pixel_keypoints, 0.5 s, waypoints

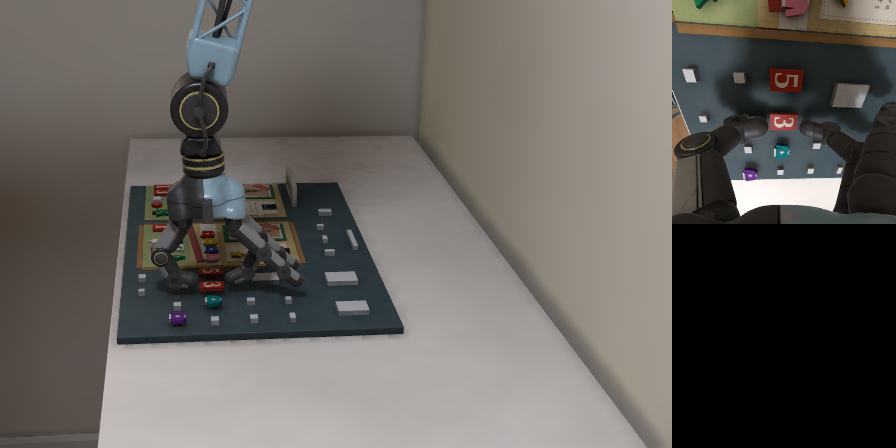R -185 90 1672, 3 93 35, 99 -8 12, 38, tips 0 -32 158, 30 123 159, 0 30 160, -30 123 159. Camera 1542, 3 -94 -34

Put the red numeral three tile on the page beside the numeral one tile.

R371475500361589501392586500t500506500i500502498m500493500r500503498
